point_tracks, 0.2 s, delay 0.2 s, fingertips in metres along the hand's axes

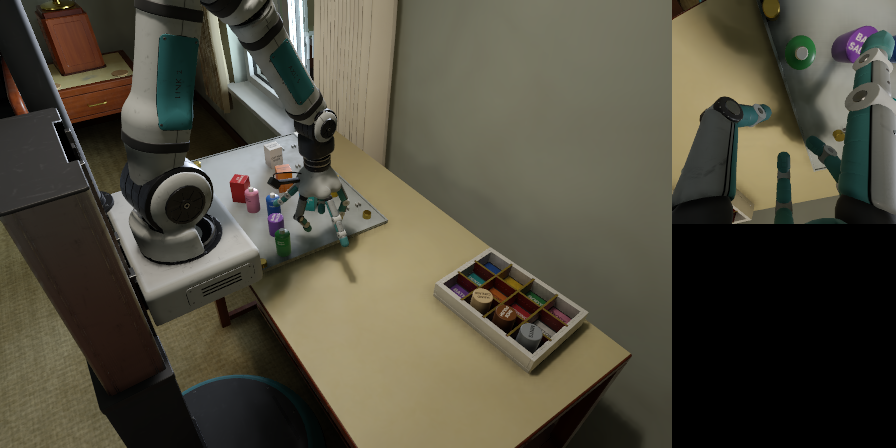R -40 -13 1076, 1 77 64, 67 -48 57, 59, tips 0 -38 146, 110 -35 132, 22 30 147, -22 30 146, -112 -36 129. Base. Camera 799, 0 -77 -64
0: (316.7, 175.6, 1.000)
1: (306.7, 225.6, 1.053)
2: (329.5, 210.1, 1.098)
3 thumb: (0.000, -0.038, 0.146)
4 index: (0.110, -0.035, 0.132)
5 middle: (0.022, 0.030, 0.147)
6 ring: (-0.022, 0.030, 0.146)
7 little: (-0.112, -0.036, 0.129)
base: (0.000, 0.000, 0.000)

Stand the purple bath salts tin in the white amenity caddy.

0: (277.1, 162.1, 1.045)
1: (278.5, 213.0, 1.092)
2: (283.5, 193.7, 1.153)
4 index: (0.113, -0.037, 0.129)
5 middle: (0.021, 0.030, 0.146)
6 ring: (-0.022, 0.029, 0.146)
7 little: (-0.113, -0.036, 0.129)
